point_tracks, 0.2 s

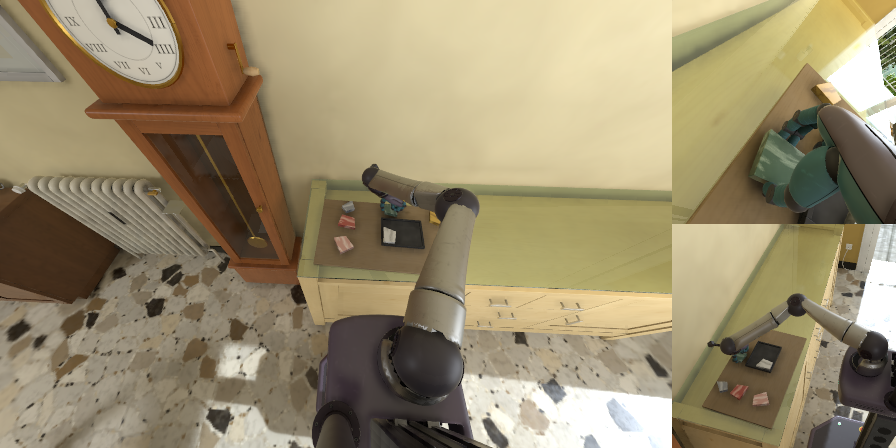R 247 -71 1018, 0 57 82, 100 -3 2, 52, tips 15 14 124, 23 81 125, 6 80 125, -10 40 63, -21 40 57. Base. Camera 821, 0 -58 -82
0: (395.3, 189.0, 0.920)
1: (381.6, 207.7, 1.018)
2: (397.3, 207.3, 1.019)
3: (0.015, 0.014, 0.124)
4: (0.023, 0.081, 0.125)
5: (0.006, 0.080, 0.125)
6: (-0.010, 0.040, 0.063)
7: (-0.021, 0.040, 0.057)
base: (0.000, 0.000, 0.000)

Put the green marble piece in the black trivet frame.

0: (395.8, 187.7, 0.914)
1: (383.7, 206.6, 1.012)
2: (396.2, 206.3, 1.013)
3: (0.016, 0.028, 0.122)
4: (0.023, 0.073, 0.125)
5: (0.006, 0.072, 0.123)
6: (-0.010, 0.040, 0.061)
7: (-0.020, 0.040, 0.056)
